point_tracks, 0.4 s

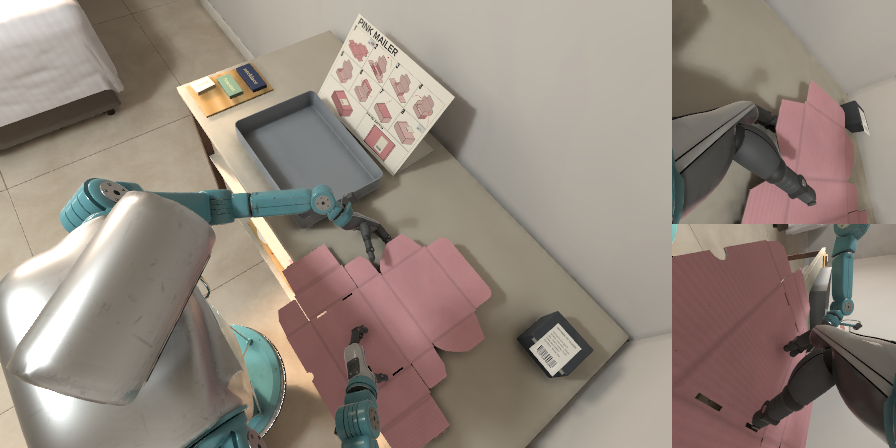R 90 322 893, 54 12 83, -44 -80 40, 96, tips 15 -12 123, 21 105 125, 4 106 126. L 130 78 998, 47 85 -22, -62 14 -78, 96, tips 15 12 123, 21 -106 124, 4 -106 126. Base. Camera 1767, 9 -45 -89
0: (346.3, 363.5, 0.793)
1: (383.1, 376.5, 0.869)
2: (360.4, 332.0, 0.916)
3: (0.015, -0.012, 0.123)
4: (0.021, 0.105, 0.125)
5: (0.004, 0.106, 0.126)
10: (361.0, 214.3, 1.025)
11: (370.8, 255.5, 0.953)
12: (392.5, 247.3, 1.043)
13: (0.015, 0.012, 0.123)
14: (0.021, -0.106, 0.124)
15: (0.004, -0.106, 0.126)
base: (0.000, 0.000, 0.000)

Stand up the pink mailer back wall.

0: (348.4, 372.3, 0.816)
1: (387.3, 373.4, 0.897)
2: (360.9, 332.5, 0.932)
3: (0.015, -0.012, 0.124)
4: (0.021, 0.106, 0.125)
10: (361.0, 214.3, 1.025)
11: (370.9, 255.6, 0.953)
12: (392.6, 247.3, 1.043)
15: (0.004, -0.106, 0.125)
